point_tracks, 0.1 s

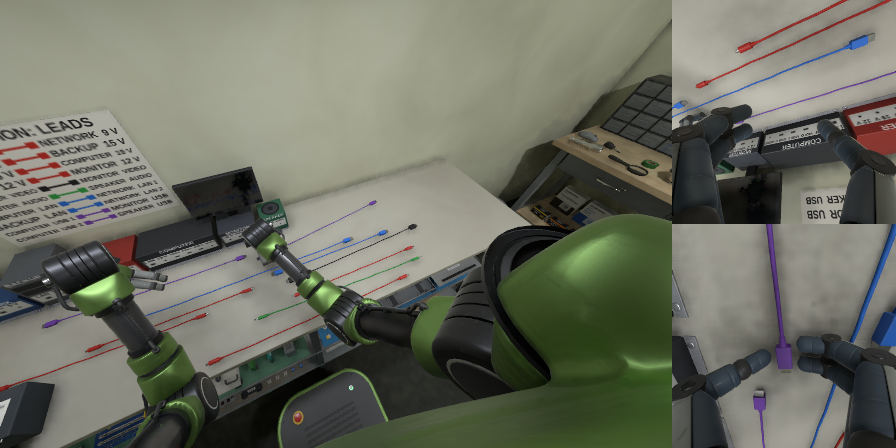R -278 125 869, -6 63 77, 54 67 -51, 25, tips 0 -21 130, 12 20 131, -12 20 131. L -517 159 609, 2 38 92, -100 -5 4, 71, tips 0 46 145, 12 -42 144, -12 -42 144. Base. Head -24 50. Camera 1601, 0 -64 -77
0: (257.0, 237.1, 0.776)
1: (261.2, 251.0, 0.880)
2: (265.6, 259.6, 0.857)
3: (0.000, -0.021, 0.130)
4: (0.012, 0.020, 0.131)
5: (-0.012, 0.020, 0.131)
10: (101.7, 273.8, 0.499)
11: (128.8, 280.5, 0.611)
12: (161.1, 282.4, 0.608)
13: (0.000, 0.046, 0.145)
14: (0.012, -0.042, 0.144)
15: (-0.012, -0.042, 0.144)
base: (0.000, 0.000, 0.000)
head: (-0.420, 0.874)

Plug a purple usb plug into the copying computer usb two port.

0: (257.3, 237.9, 0.779)
1: (261.4, 251.6, 0.883)
2: (265.7, 260.2, 0.861)
3: (0.000, -0.022, 0.130)
10: (101.7, 273.8, 0.499)
11: (132.5, 280.8, 0.611)
12: (157.4, 282.2, 0.608)
13: (0.000, 0.033, 0.130)
14: (0.012, -0.030, 0.131)
15: (-0.012, -0.030, 0.131)
